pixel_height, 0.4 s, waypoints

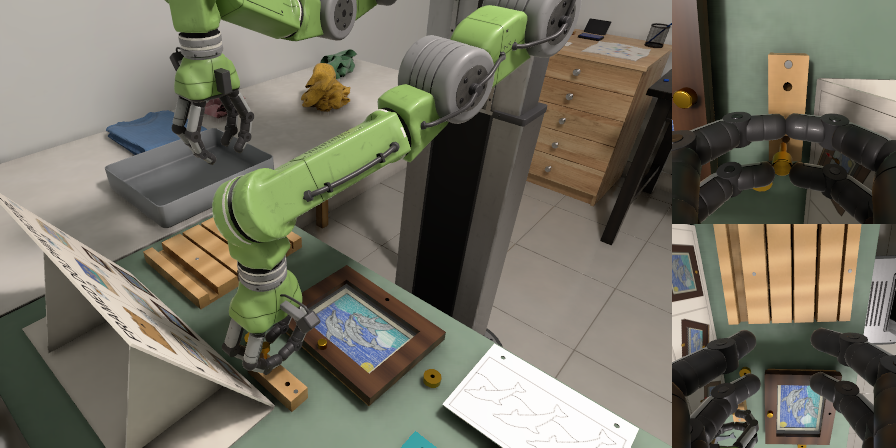R -192 349 710, 1 100 0, 69 -1 73, 38, tips 18 -27 146, 18 27 146, -18 27 146, -18 -27 147. L -89 549 450, 0 100 0, -68 0 -73, 0, tips 19 7 130, 18 -6 130, -18 -14 130, -18 12 130. Base. Camera 610, 0 58 82, 100 0 0

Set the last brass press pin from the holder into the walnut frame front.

R217146261500500500499t500500500i500500500m500500500r500500500 L359303075t500499499i500503498m500502499r500499499 B500500500
